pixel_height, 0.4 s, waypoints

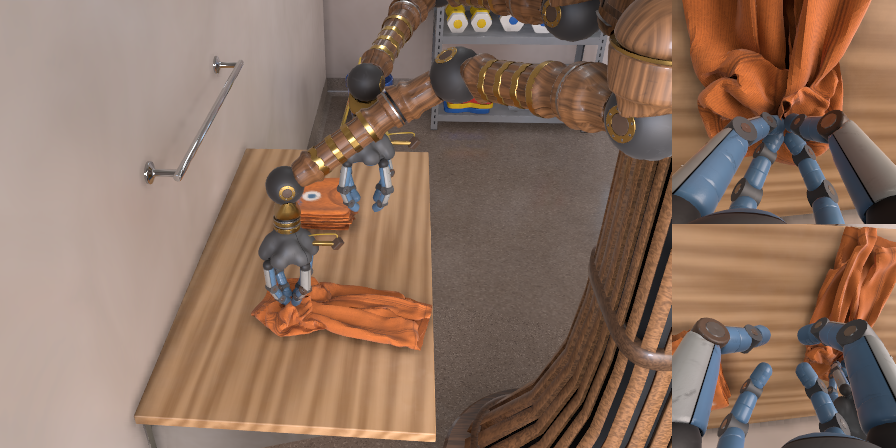R 45 884 1358, -1 99 -14, -76 -9 -64, 50, tips 0 -35 179, 35 0 179, 0 35 179, -35 0 179. L -133 1035 1193, -1 99 -10, 65 -7 -75, 5, tips 0 14 179, 10 -1 180, 1 -11 180, -13 0 179. Base. Camera 1080, -2 57 82, 100 3 0

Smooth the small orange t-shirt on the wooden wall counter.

R365199196t500500500i500500500m500500500r500500500 L291295045500500500495t500484489i475501481m499525480r525500482 B500500500
